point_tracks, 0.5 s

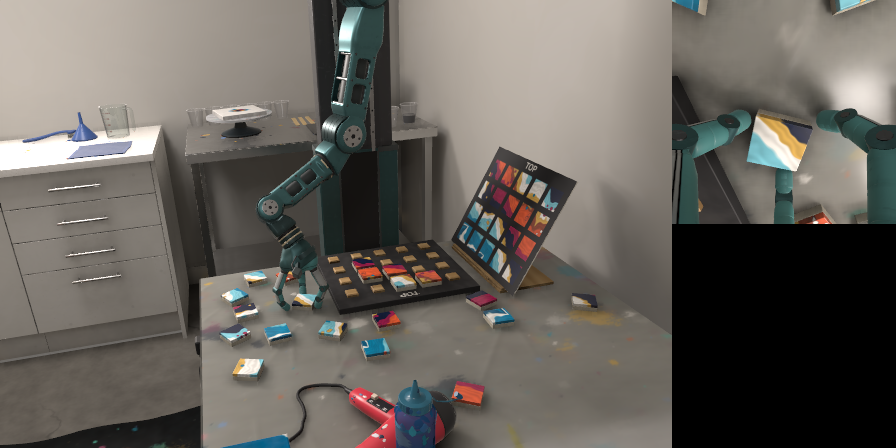R -84 189 1396, 6 93 37, -88 -13 46, 70, tips 0 -44 152, 37 22 152, -37 22 152. Base. Camera 705, -6 -93 -37
0: (297.4, 255.2, 1.352)
1: (317.0, 302.2, 1.376)
2: (286.2, 295.3, 1.417)
3: (0.000, -0.044, 0.152)
4: (0.037, 0.022, 0.152)
5: (-0.037, 0.022, 0.152)
base: (0.000, 0.000, 0.000)

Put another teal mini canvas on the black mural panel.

0: (297.4, 254.7, 1.352)
1: (315.3, 301.3, 1.378)
2: (287.8, 295.2, 1.415)
3: (0.000, -0.039, 0.152)
4: (0.033, 0.020, 0.152)
5: (-0.033, 0.020, 0.152)
